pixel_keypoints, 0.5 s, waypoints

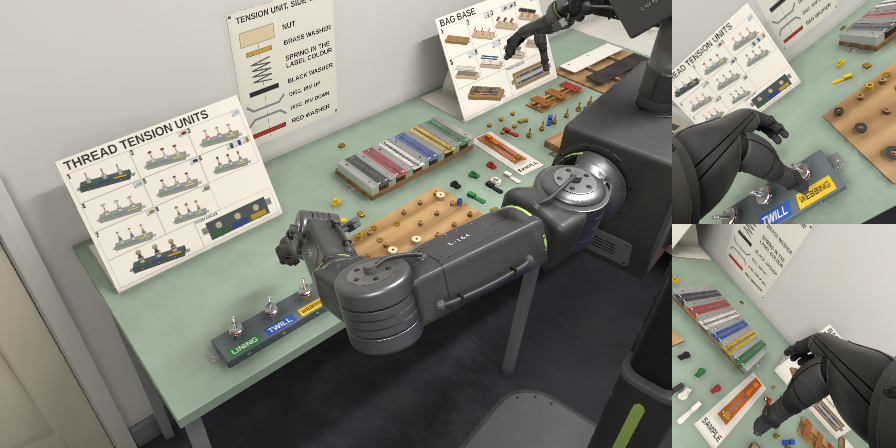R 446 -381 1394, 4 76 65, -72 -43 54, 81, tips 13 -10 103, 18 89 104, 3 90 105, -11 90 102, -24 88 86. L -57 81 1170, 14 70 70, 62 49 -61, 57, tips 12 -4 107, 20 -74 105, 5 -73 105, -8 -34 55, -18 -33 50. Base. Camera 933, -4 -76 -65

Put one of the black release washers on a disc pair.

R697180500708265500669247500 L514494545523570546509550531t500488498i500517500m500516500r500500499l500500499 B500500500
